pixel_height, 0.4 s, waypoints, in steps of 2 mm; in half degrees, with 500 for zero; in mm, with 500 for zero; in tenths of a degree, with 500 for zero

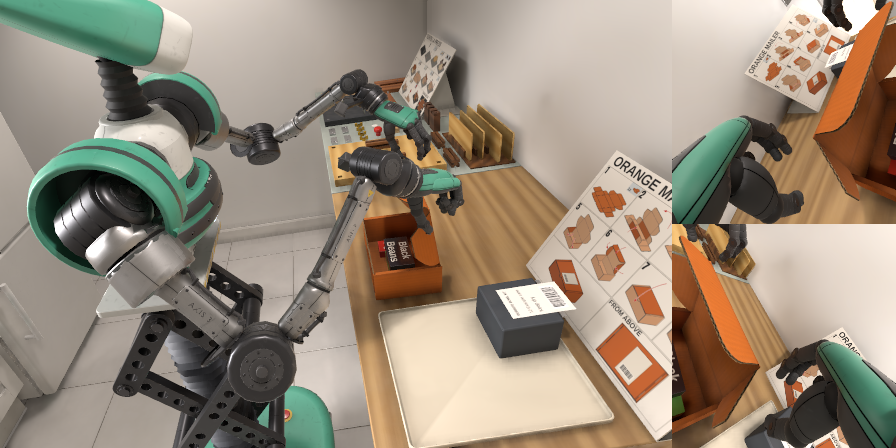R 138 451 690, 24 97 8, 73 -23 65, 44, tips 15 18 124, 24 76 126, 6 77 125, -10 40 66, -21 39 60. L 130 453 990, 24 97 -4, -79 21 58, 44, tips 15 -17 124, 24 -76 125, 6 -76 126, -10 -40 67, -22 -39 60. Base. Camera 1549, -6 54 84, 99 12 0

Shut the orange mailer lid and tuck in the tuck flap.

R431219539500500500499t500500500i500501500m500500500r500500500l500500500 L408165539500500500499t500500500i500500500m500500500r500500500l500500500 B500500500
